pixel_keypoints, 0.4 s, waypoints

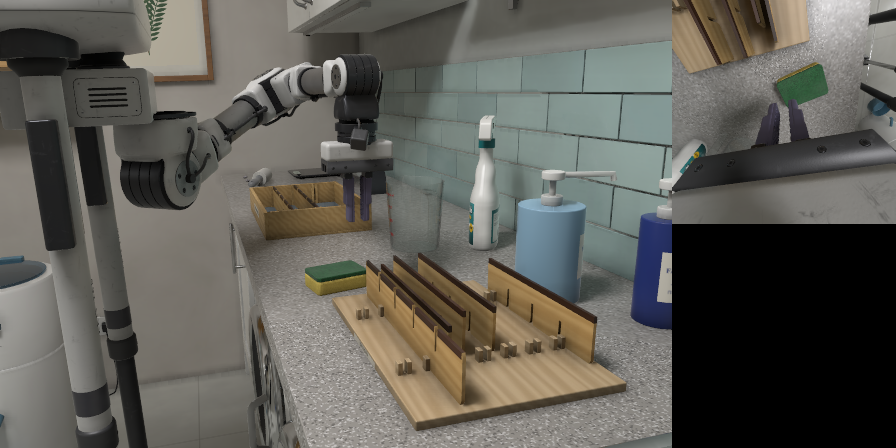R 36 -18 923, 2 97 25, -97 8 -23, 14. Base. Camera 1248, -3 -97 -24

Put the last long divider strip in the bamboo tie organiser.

R547392326560516332538519331 B500500500
